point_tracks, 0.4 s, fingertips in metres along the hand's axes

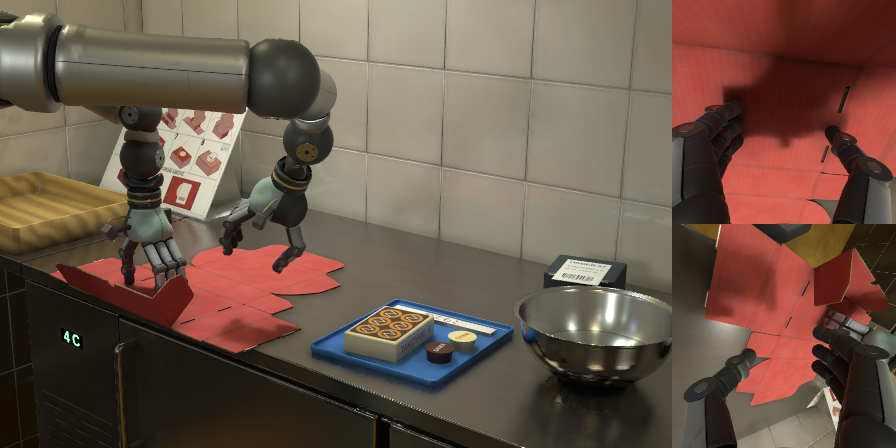R -130 46 1664, -38 74 55, -88 -47 3, 65, tips 0 -42 145, 23 41 146, 0 41 146, -23 41 147. L -337 108 1827, 0 96 27, -75 -18 64, 95, tips 0 58 145, 23 -55 146, 0 -55 146, -23 -57 146. Base. Camera 632, 0 -96 -28
0: (281.3, 195.6, 1.598)
1: (278.6, 263.2, 1.663)
2: (233.0, 238.7, 1.666)
3 thumb: (0.000, -0.042, 0.145)
4 index: (0.023, 0.041, 0.146)
5 middle: (0.000, 0.041, 0.146)
6 ring: (-0.023, 0.041, 0.147)
10: (144.7, 218.7, 1.795)
11: (128.5, 276.1, 1.864)
12: (168.6, 290.0, 1.790)
13 thumb: (0.000, 0.058, 0.145)
14 index: (0.023, -0.055, 0.146)
15 middle: (0.000, -0.055, 0.146)
16 ring: (-0.023, -0.057, 0.146)
base: (0.000, 0.000, 0.000)

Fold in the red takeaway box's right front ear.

0: (307.8, 209.0, 1.618)
1: (295.4, 276.3, 1.679)
2: (257.3, 239.9, 1.698)
3 thumb: (0.000, -0.044, 0.145)
4 index: (0.023, 0.043, 0.146)
5 middle: (0.000, 0.043, 0.146)
6 ring: (-0.023, 0.043, 0.147)
10: (145.4, 224.1, 1.797)
11: (128.5, 280.5, 1.867)
12: (168.4, 295.5, 1.795)
13 thumb: (0.000, 0.056, 0.146)
14 index: (0.023, -0.059, 0.147)
15 middle: (0.000, -0.056, 0.148)
16 ring: (-0.023, -0.054, 0.147)
